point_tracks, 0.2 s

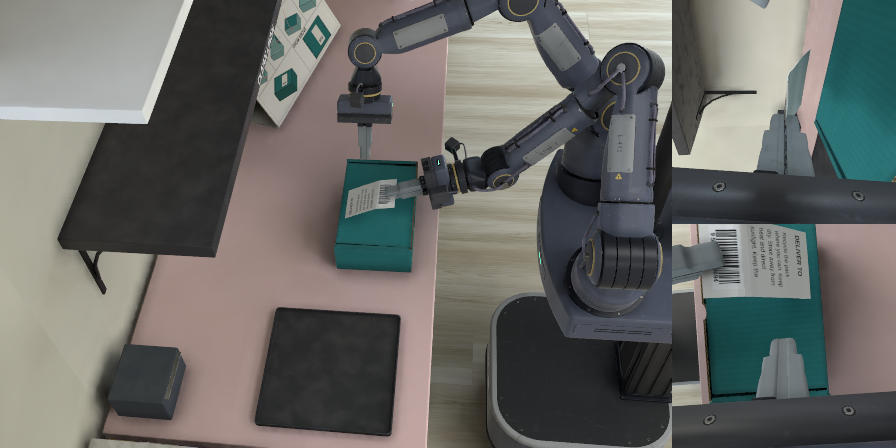R 62 -152 1689, 2 89 45, -99 -4 13, 0. L 115 -64 1639, -97 22 13, 24 62 75, 0. Base. Camera 1412, -7 -62 -78
0: (364.1, 96.9, 1.634)
1: (368.9, 151.5, 1.688)
2: (359.5, 151.2, 1.690)
10: (448.2, 178.6, 1.624)
11: (391.7, 195.2, 1.647)
12: (389.8, 188.9, 1.632)
base: (0.000, 0.000, 0.000)

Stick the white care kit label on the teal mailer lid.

0: (364.0, 96.8, 1.635)
1: (368.8, 151.4, 1.688)
2: (359.3, 151.1, 1.690)
10: (450.9, 163.6, 1.658)
11: (395.6, 180.1, 1.682)
12: (393.8, 173.8, 1.667)
